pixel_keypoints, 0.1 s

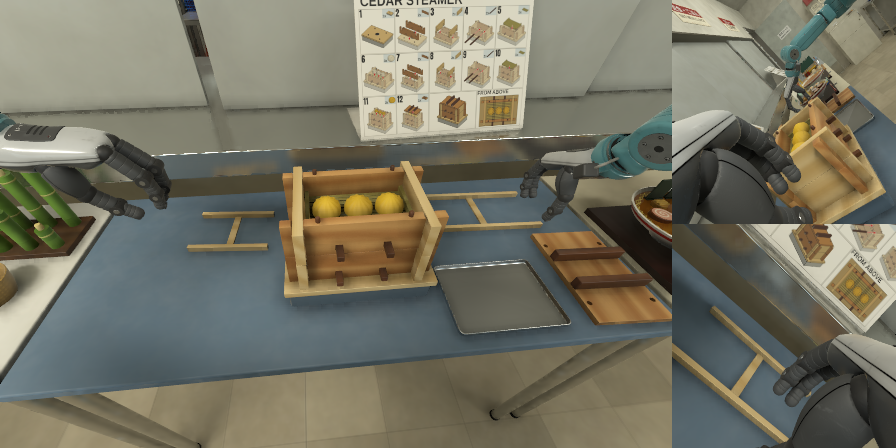R 392 -42 552, 0 71 70, -3 -70 71, 51, tips 15 14 125, 23 80 125, 6 79 125. L -250 -27 375, 39 57 72, -88 47 10, 23, tips 15 -28 125, 24 -66 125, 6 -66 125. Base. Head -5 45. Camera 500, 0 -71 -70

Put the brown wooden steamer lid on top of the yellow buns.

R772412499743513495719473503t500499500i500500500 L208358499296481500324456499t500500500i500500500m500500500 B500500500 E500500
